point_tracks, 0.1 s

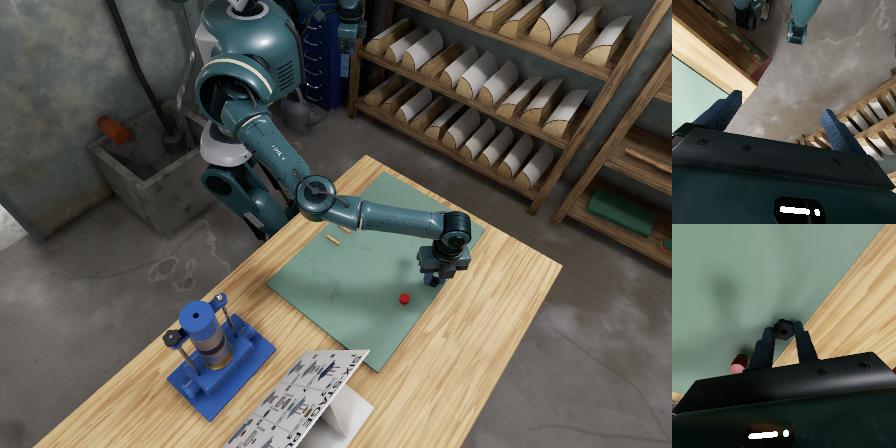R 246 138 1041, -3 61 79, 99 -6 8, 28. L 34 -468 1196, -2 61 79, 16 -78 60, 110. Base. Camera 937, 2 -61 -79
0: (444.8, 251.6, 0.946)
1: (424.2, 279.0, 1.039)
2: (442.8, 277.6, 1.043)
10: (348.8, 18.0, 1.101)
11: (349.9, 47.8, 1.235)
12: (343.3, 72.5, 1.157)
base: (0.000, 0.000, 0.000)

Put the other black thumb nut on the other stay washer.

0: (445.5, 249.6, 0.940)
1: (430.3, 277.0, 1.034)
2: (438.1, 276.4, 1.036)
